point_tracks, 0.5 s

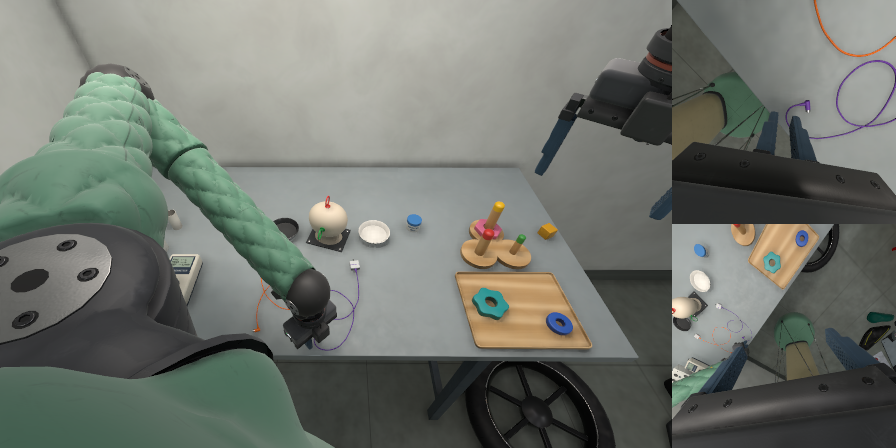R 306 -47 374, 0 69 72, 76 47 -45, 110. L -54 272 757, 0 69 73, 75 -49 46, 18. Camera 777, 0 -69 -73
0: (677.8, 77.3, 0.287)
1: (539.9, 161.1, 0.403)
2: (667.1, 207.5, 0.344)
10: (309.0, 314.0, 0.670)
11: (318.3, 333.5, 0.766)
12: (305.9, 343.9, 0.748)

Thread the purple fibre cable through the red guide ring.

0: (677.4, 77.4, 0.287)
1: (539.7, 161.0, 0.404)
2: (666.6, 207.3, 0.345)
10: (312.7, 320.0, 0.691)
11: (321.2, 338.2, 0.787)
12: (309.4, 348.6, 0.770)
